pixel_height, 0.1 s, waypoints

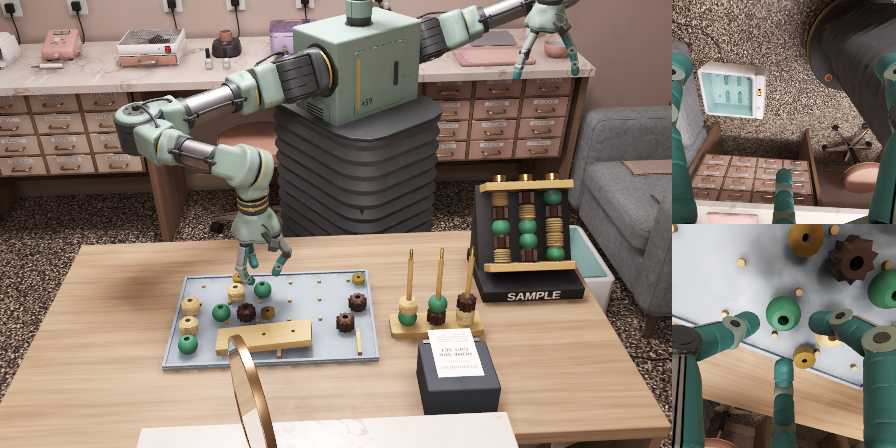R -171 786 1042, 0 100 0, -100 0 2, 45, tips 0 -31 146, 27 15 147, -26 15 146. L 475 519 1476, 0 100 0, -78 0 -62, 142, tips 0 82 147, 71 -41 147, -71 -41 147. Base. Camera 859, -1 54 84, 100 2 0

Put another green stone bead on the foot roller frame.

R261284035500501500501t500500500i500500500m500500500 L538065340500500500500 B500500501
